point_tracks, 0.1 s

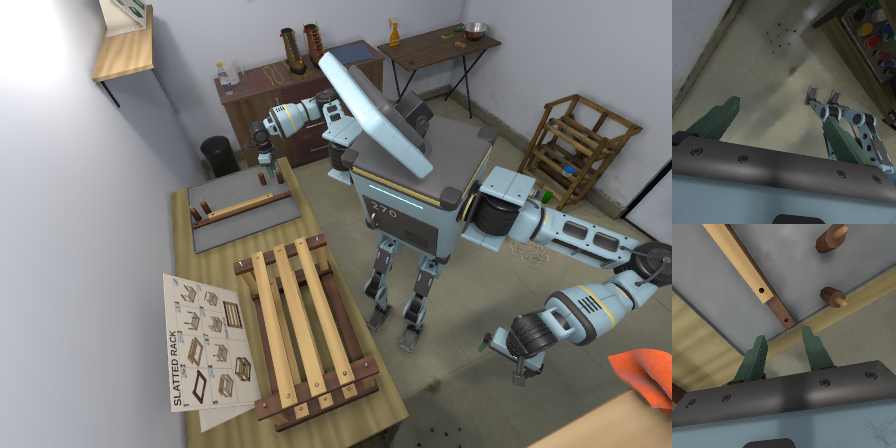R -291 -241 1426, 10 64 76, -1 -77 64, 46. L 465 379 864, 9 63 77, -80 -42 43, 110. Base. Camera 1084, -9 -63 -77
0: (264.3, 149.2, 1.334)
1: (270.6, 175.4, 1.405)
2: (272.4, 165.9, 1.447)
10: (518.2, 345.4, 0.771)
11: (479.1, 345.6, 0.892)
12: (527.3, 374.2, 0.836)
base: (0.000, 0.000, 0.000)

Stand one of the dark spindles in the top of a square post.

0: (266.4, 145.8, 1.387)
1: (271.4, 171.1, 1.459)
2: (275.0, 162.0, 1.500)
10: (518.2, 345.4, 0.771)
11: (479.1, 345.5, 0.892)
12: (527.3, 374.1, 0.836)
